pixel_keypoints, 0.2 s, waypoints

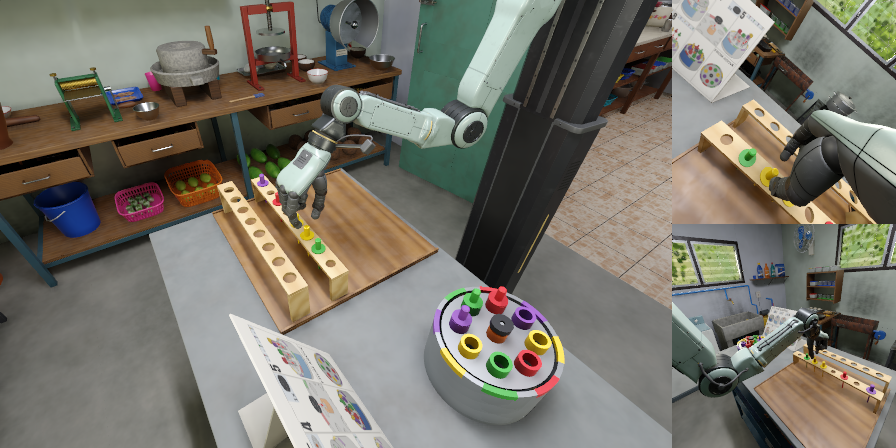R -69 -15 787, 1 76 65, -76 43 -49, 16, tips 20 31 149, 20 81 150, 8 52 89, -13 48 79. Camera 648, 0 -76 -65

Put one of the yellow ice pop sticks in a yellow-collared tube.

R466429508475490505464498510t500505500i500496500m500501500r500500500
